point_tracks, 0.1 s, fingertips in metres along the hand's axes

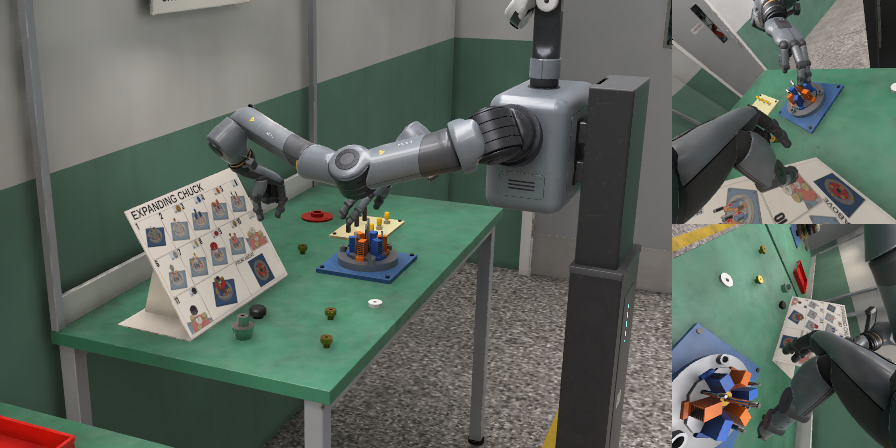R 65 -32 2249, -38 70 60, -65 26 -71, 96, tips 17 -12 122, 29 106 123, 6 105 124, -13 40 67. L -162 -26 2178, 0 95 31, -73 21 -65, 16, tips 17 -24 124, 25 -69 125, 6 -44 74, -13 -40 66. Base. Camera 813, 0 -95 -31
0: (381.2, 174.7, 2.176)
1: (375.9, 204.4, 2.290)
2: (346.3, 216.2, 2.208)
3 thumb: (0.017, -0.012, 0.122)
4 index: (0.029, 0.106, 0.123)
5 middle: (0.006, 0.105, 0.124)
6 ring: (-0.013, 0.040, 0.067)
10: (266.4, 163.5, 2.140)
11: (261.6, 213.5, 2.166)
12: (273.3, 210.5, 2.189)
13 thumb: (0.017, -0.024, 0.124)
14 index: (0.025, -0.069, 0.125)
15 middle: (0.006, -0.044, 0.074)
16 ring: (-0.013, -0.040, 0.066)
base: (0.000, 0.000, 0.000)

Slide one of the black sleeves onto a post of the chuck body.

0: (381.1, 174.9, 2.176)
1: (375.8, 204.5, 2.290)
2: (346.2, 216.3, 2.208)
3 thumb: (0.017, -0.013, 0.122)
4 index: (0.030, 0.106, 0.123)
5 middle: (0.006, 0.107, 0.125)
6 ring: (-0.013, 0.041, 0.066)
10: (266.4, 163.5, 2.140)
11: (261.6, 213.5, 2.166)
12: (273.2, 210.5, 2.189)
13 thumb: (0.017, -0.023, 0.124)
14 index: (0.025, -0.068, 0.125)
